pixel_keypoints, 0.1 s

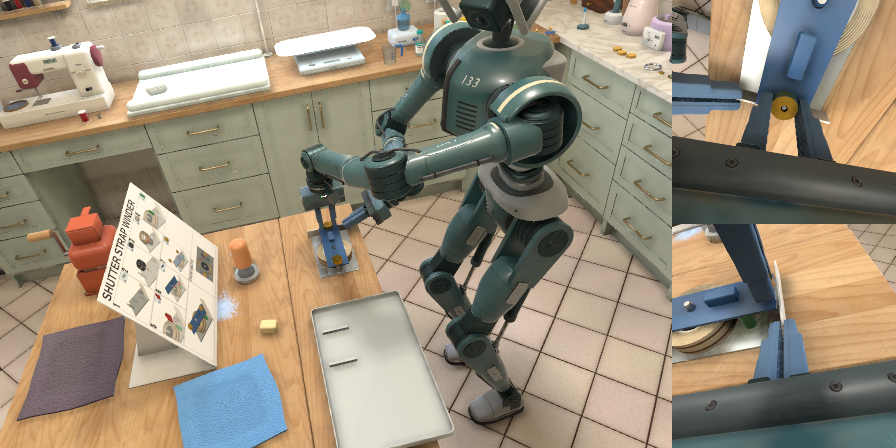R 33 -3 1401, -82 54 22, -18 -59 79, 3. L -24 -2 1372, 13 78 61, -96 25 -12, 24. Base. Camera 880, -13 -78 -61

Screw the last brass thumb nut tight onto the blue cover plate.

R546462500511500502510495498 L484444500485500501497496500
